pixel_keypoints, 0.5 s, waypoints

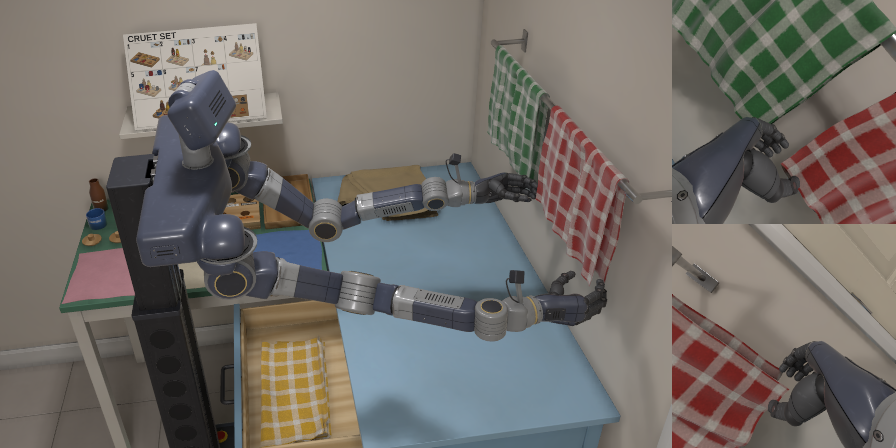R 532 122 1477, 61 -47 64, 79 32 -52, 45, tips 15 17 124, 21 77 125, 4 77 125, -12 77 122, -28 79 109. L 488 -79 1745, 79 31 -52, -60 47 -64, 45, tips 15 -17 124, 21 -77 125, 4 -77 125, -13 -77 122, -28 -79 109. Base. Camera 2117, -4 -82 -57

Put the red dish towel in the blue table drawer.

R714613520721560520752577518t500500500l500500500 L650441485688469486698453484t500500500r500500500l500500500 B500500500
